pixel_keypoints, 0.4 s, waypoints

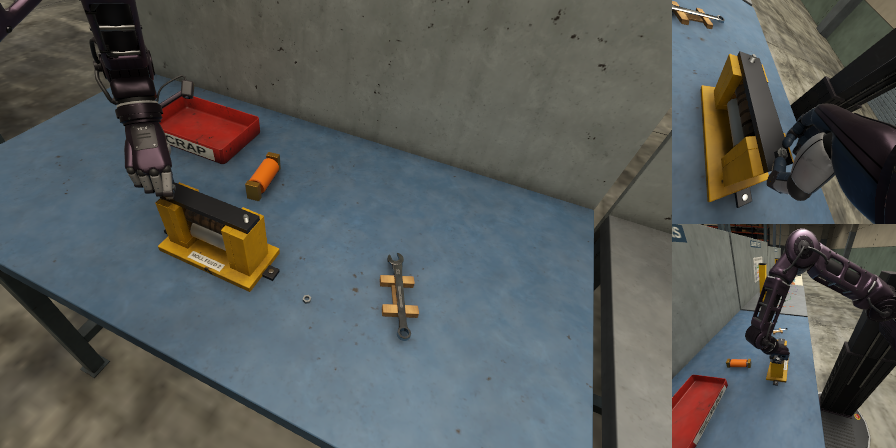R -280 -56 656, -4 68 73, 32 70 -64, 8, tips 15 25 90, 15 54 91, 6 37 62, -8 34 56, -18 33 50. Base. Camera 573, 5 -69 -72

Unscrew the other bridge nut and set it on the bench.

R313358502341443501328455503t500501500m500500499r500500500l500500499 B500500500
